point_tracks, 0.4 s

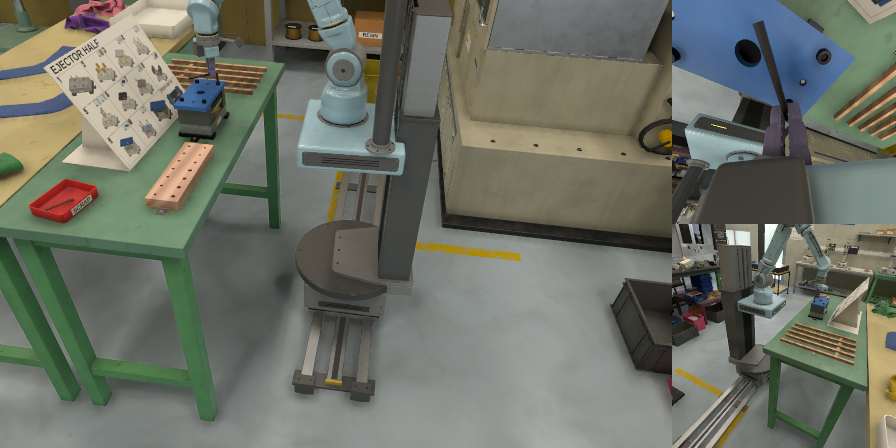R -381 -466 1530, -4 78 63, -55 -54 64, 5. Base. Camera 1597, 4 -77 -63
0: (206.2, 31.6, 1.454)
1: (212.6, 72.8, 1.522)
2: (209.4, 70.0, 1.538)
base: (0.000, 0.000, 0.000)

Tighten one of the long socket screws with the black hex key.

0: (204.2, 31.9, 1.457)
1: (210.5, 72.8, 1.525)
2: (209.6, 70.4, 1.540)
